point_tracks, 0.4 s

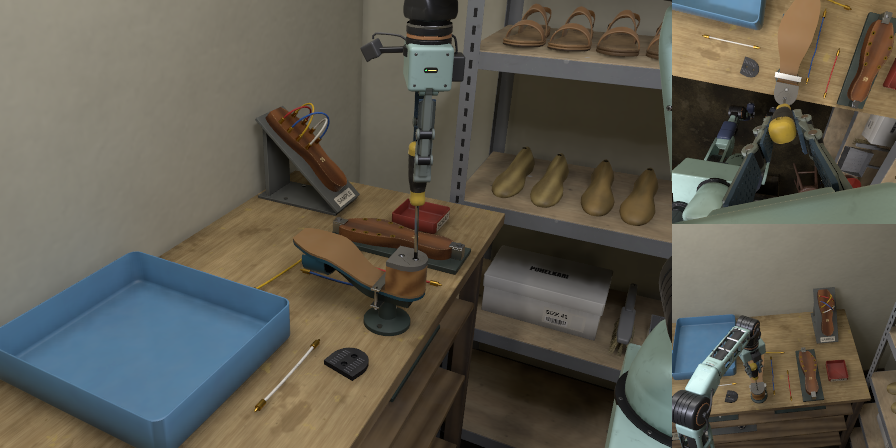R 130 -93 950, 1 89 45, 3 -45 89, 31. Base. Camera 657, 0 -89 -45
0: (424.9, 84.1, 0.896)
1: (421.8, 168.3, 0.928)
2: (418.7, 156.3, 0.973)
base: (0.000, 0.000, 0.000)

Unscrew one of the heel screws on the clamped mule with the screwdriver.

0: (425.6, 85.5, 0.897)
1: (432.8, 166.3, 0.940)
2: (409.1, 160.6, 0.962)
